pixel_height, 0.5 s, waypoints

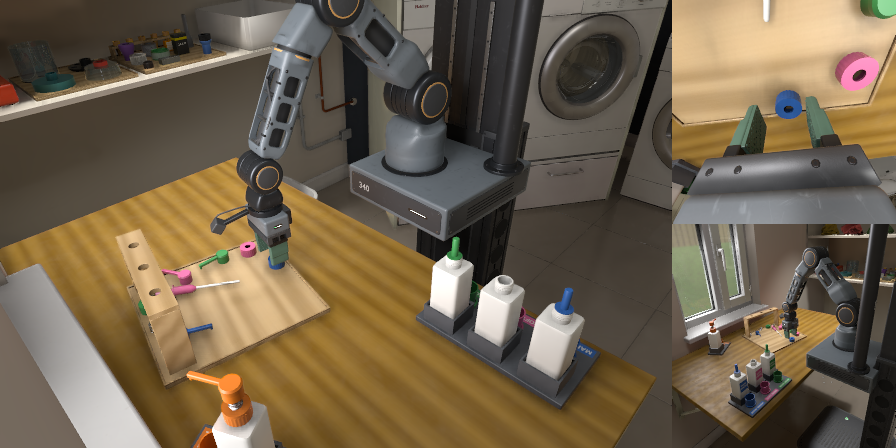R -167 594 812, 1 100 0, -55 1 83, 51. Base. Camera 647, -3 55 84, 100 5 0

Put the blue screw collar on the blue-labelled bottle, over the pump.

R270252044500499501500 B500500500
